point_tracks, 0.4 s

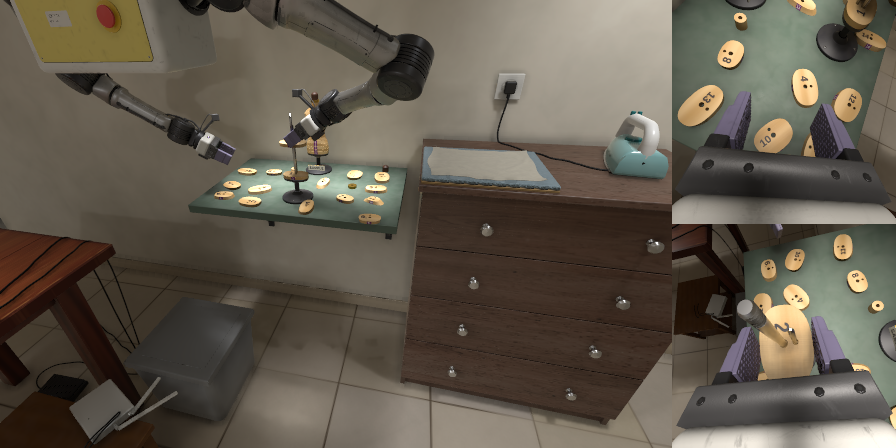R -137 -278 1071, -77 42 48, 24 -51 83, 57. L -390 -250 1208, 84 41 35, 10 50 -86, 67. Base. Camera 1340, -3 -86 -51
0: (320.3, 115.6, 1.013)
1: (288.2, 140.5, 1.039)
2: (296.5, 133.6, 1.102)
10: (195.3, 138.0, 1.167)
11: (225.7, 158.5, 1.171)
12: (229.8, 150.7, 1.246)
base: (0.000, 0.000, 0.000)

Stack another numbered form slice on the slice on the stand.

0: (321.6, 141.0, 1.053)
1: (291.1, 164.1, 1.082)
2: (298.5, 156.7, 1.141)
10: (195.2, 138.0, 1.167)
11: (225.7, 158.5, 1.171)
12: (229.8, 150.7, 1.246)
